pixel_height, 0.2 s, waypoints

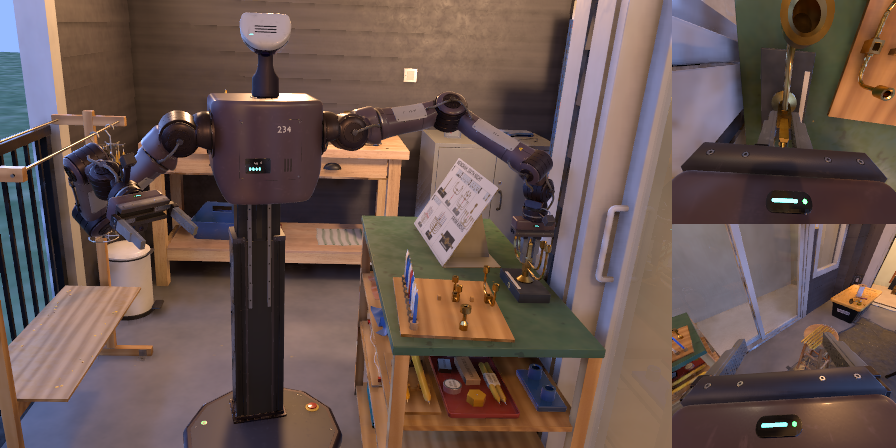R -313 401 1063, 73 34 -59, -62 -3 -78, 110. L 580 624 1569, 0 100 0, -100 0 -3, 19. Base. Camera 725, 1 33 95, 100 -4 0

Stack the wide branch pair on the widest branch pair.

R166234325 L527257101500500500513 B500500500
